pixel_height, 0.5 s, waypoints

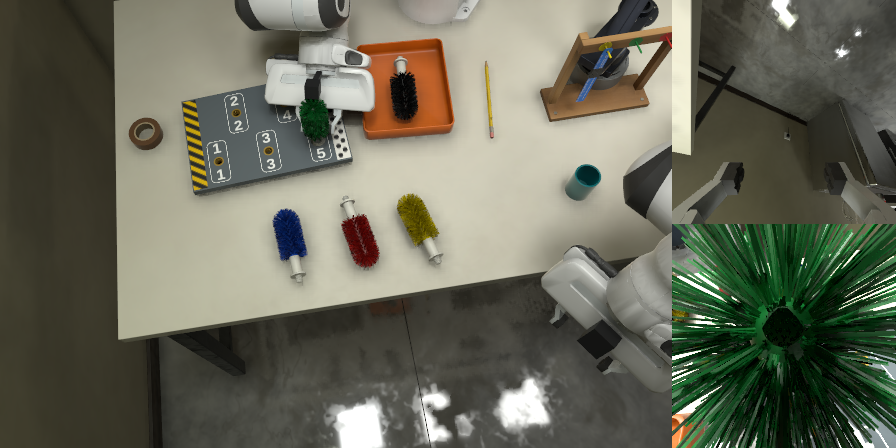R -86 962 572, -11 54 -84, -99 0 13, 33. L 294 843 151, -34 91 -24, 66 5 -75, 70. Camera 1013, -5 93 37, 100 6 0

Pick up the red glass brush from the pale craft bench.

R313123051500449500500 L583341170
